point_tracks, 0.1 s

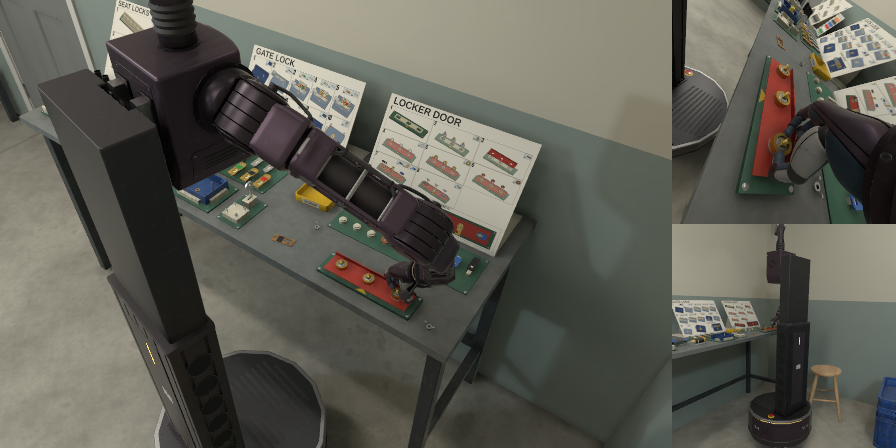R 145 165 1259, 0 73 68, -53 -58 62, 13, tips 14 21 91, 15 56 92, 6 36 54, -8 34 50, -18 33 45. Base. Camera 1803, 0 -73 -68
0: (401.3, 258.0, 1.178)
1: (401.0, 297.8, 1.249)
2: (392.5, 288.4, 1.270)
3: (0.014, 0.021, 0.091)
4: (0.015, 0.056, 0.092)
5: (0.006, 0.036, 0.054)
6: (-0.008, 0.034, 0.050)
7: (-0.018, 0.033, 0.045)
base: (0.000, 0.000, 0.000)

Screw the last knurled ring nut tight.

0: (400.9, 258.2, 1.177)
1: (396.6, 296.5, 1.251)
2: (395.9, 289.8, 1.266)
3: (0.015, 0.028, 0.089)
4: (0.016, 0.049, 0.090)
5: (0.006, 0.037, 0.053)
6: (-0.008, 0.034, 0.049)
7: (-0.018, 0.034, 0.043)
